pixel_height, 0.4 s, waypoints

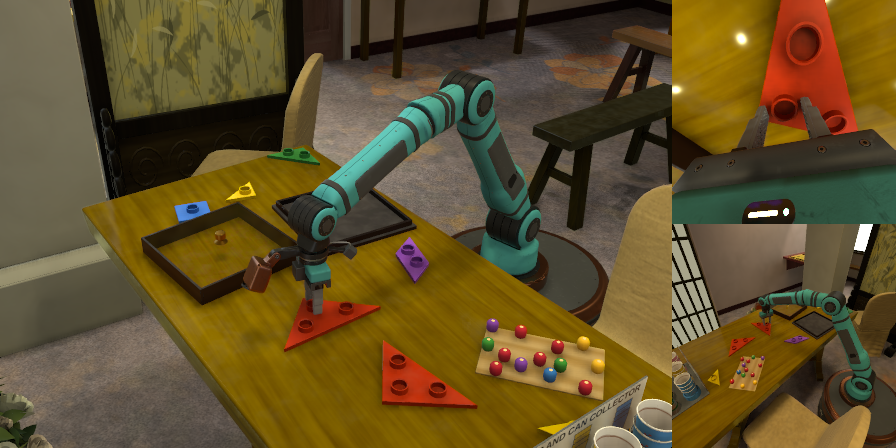R -54 1013 1346, -1 100 0, 33 0 -94, 46. Base. Camera 1041, 0 51 86, 100 0 0

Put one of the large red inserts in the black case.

R313301027501499499483 B500500500
